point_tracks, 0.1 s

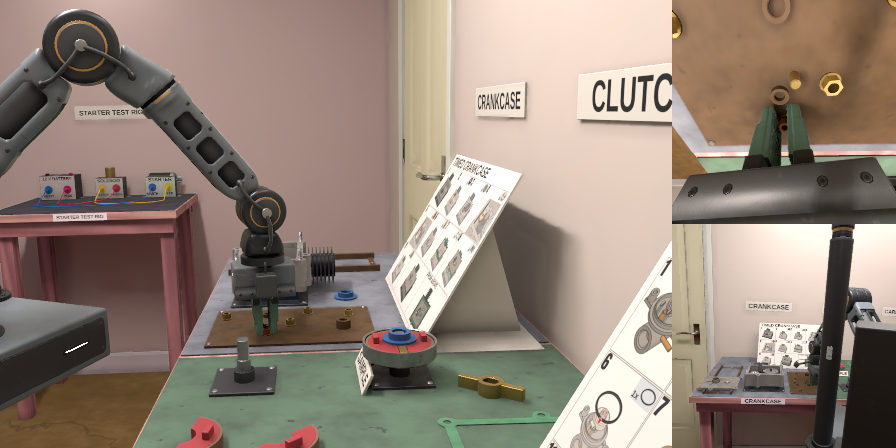R -114 162 1034, 2 98 18, 98 -6 21, 11. Base. Camera 354, -2 -98 -17
0: (261.5, 250.6, 1.013)
1: (255.1, 324.0, 1.031)
2: (274.2, 322.2, 1.037)
base: (0.000, 0.000, 0.000)

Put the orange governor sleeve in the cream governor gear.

0: (261.6, 250.7, 1.013)
1: (256.1, 324.0, 1.031)
2: (273.3, 322.4, 1.037)
